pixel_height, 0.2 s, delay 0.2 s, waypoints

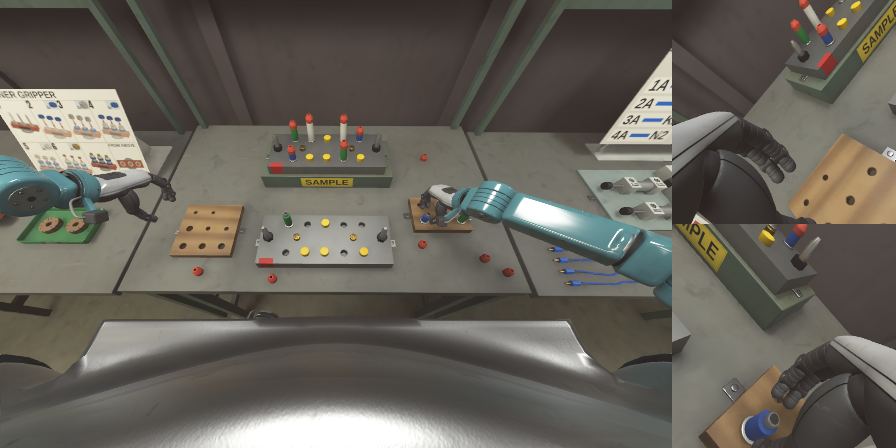R 280 566 367, 0 100 0, -17 0 99, 40, tips 15 19 124, 23 74 125, 7 74 125. L -421 443 304, 0 100 0, -23 0 -97, 45, tips 15 -16 124, 24 -77 125, 7 -77 125. Base. Head 0 60. Camera 635, 0 87 50, 100 0 0

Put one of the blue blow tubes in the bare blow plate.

R428213063500500500487t500508500i500491500m500492500 L159206192500501500499t501500500i500500500m500500500 B500500500
